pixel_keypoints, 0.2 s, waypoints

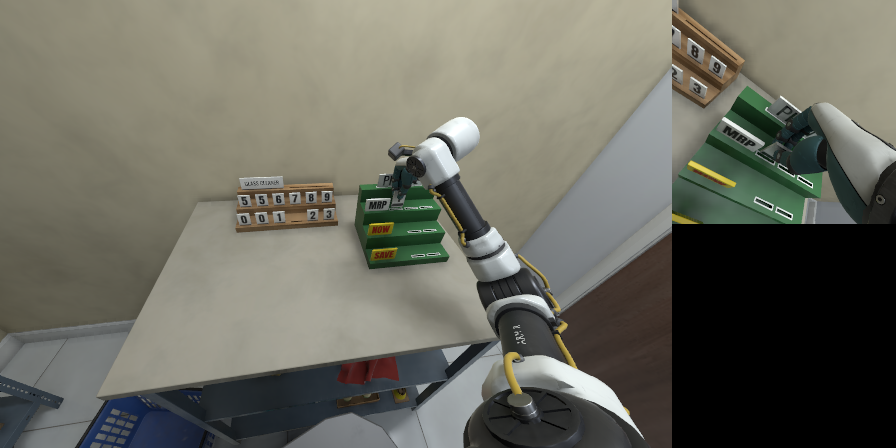R 178 -86 643, -6 73 68, -17 -68 71, 0, tips 15 40 125, 24 54 126, 6 54 126, -10 43 56, -22 42 51. Base. Head -28 35. Camera 513, 5 -76 -65

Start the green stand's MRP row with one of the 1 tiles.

R573397510562459506560453506t502517494i497491496m500491496r500500500l500500500 B500500500
